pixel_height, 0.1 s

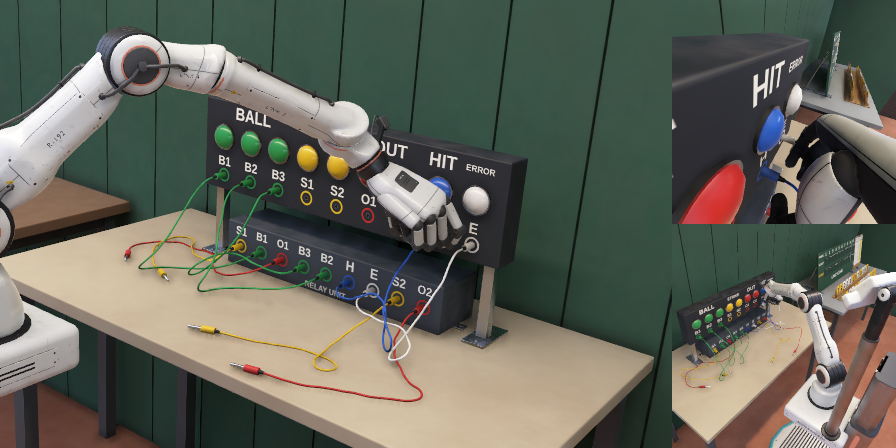R 218 568 1686, 22 91 36, 85 0 -53, 26, tips 23 34 155, 23 100 156, 9 61 103, -14 57 92, -30 56 82. Base. Camera 755, 2 30 95, 100 -7 0

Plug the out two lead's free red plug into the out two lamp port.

R421238205500500500499t500500500i500499500m500500502r500500501l500500502 B500500500
